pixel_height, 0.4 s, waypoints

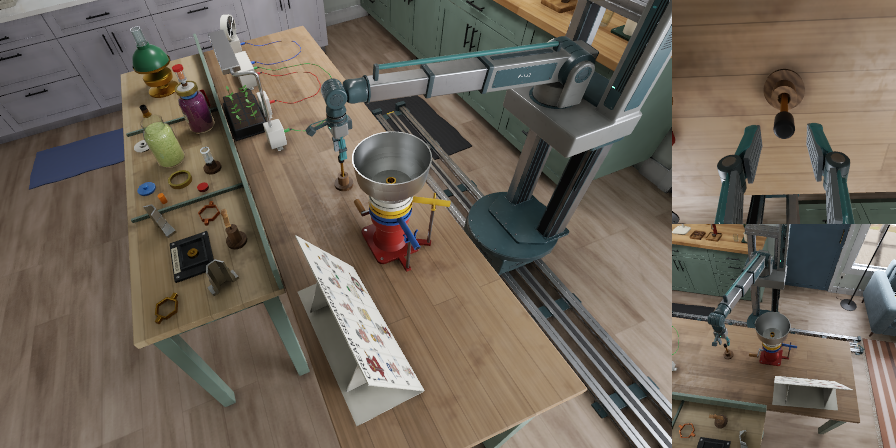R -70 908 1071, 0 100 0, -36 0 93, 42. Camera 1071, -7 77 63, 100 9 0

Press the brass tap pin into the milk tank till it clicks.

R340157135
